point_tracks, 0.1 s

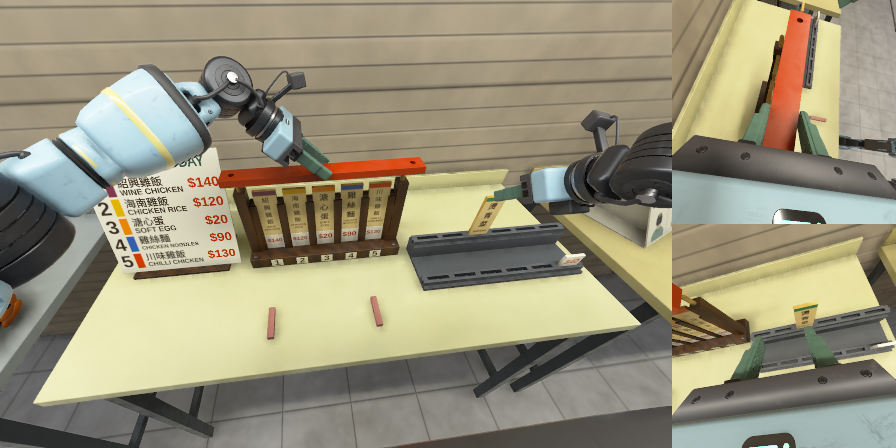R 345 -57 488, -8 3 100, 99 -9 9, 56. L -25 -115 511, 70 44 56, 12 69 -71, 39. Base. Head -7 44. Camera 1365, 0 -72 -69
0: (581.9, 180.9, 0.369)
1: (497.5, 194.8, 0.485)
2: (534.6, 191.7, 0.492)
10: (271.6, 126.1, 0.444)
11: (323.7, 173.7, 0.490)
12: (321.1, 157.8, 0.532)
base: (0.000, 0.000, 0.000)
head: (-0.113, 0.768)

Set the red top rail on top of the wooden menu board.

0: (582.0, 181.0, 0.369)
1: (497.6, 194.8, 0.485)
2: (534.7, 191.8, 0.491)
10: (271.7, 125.4, 0.449)
11: (323.1, 170.9, 0.499)
12: (321.0, 158.0, 0.533)
